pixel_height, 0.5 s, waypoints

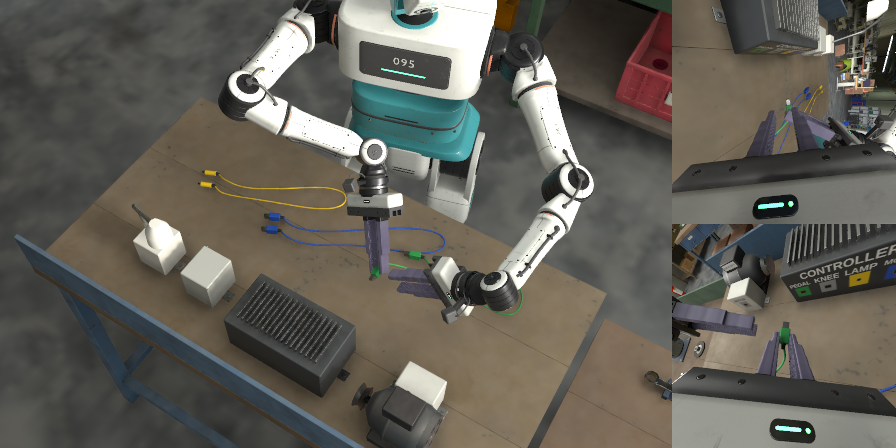R 63 1496 940, 6 69 -72, -70 55 45, 17. L 104 1468 888, -69 57 44, -48 -82 31, 30. Base. Camera 1607, -2 82 58, 100 2 0

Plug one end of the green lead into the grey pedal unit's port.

R297244095517501526483 L400280141500500500500 B500500500
